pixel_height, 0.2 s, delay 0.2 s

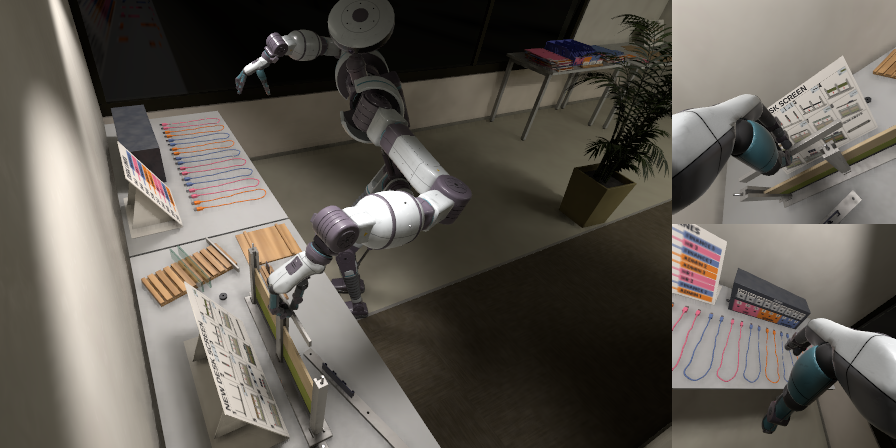R -348 799 2010, 0 100 0, -100 0 -5, 119, tips 21 -14 152, 30 130 154, 6 130 155. L -51 814 669, 6 100 -1, 88 -5 48, 2, tips 22 -46 153, 30 -69 154, 6 -69 154. Base. Camera 1150, 5 63 78, 100 -8 0

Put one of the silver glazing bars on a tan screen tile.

R253090351500500500500t500500500i500500500m500500500 L301322334499502499498t501485495i499511496m500506497 B500500500
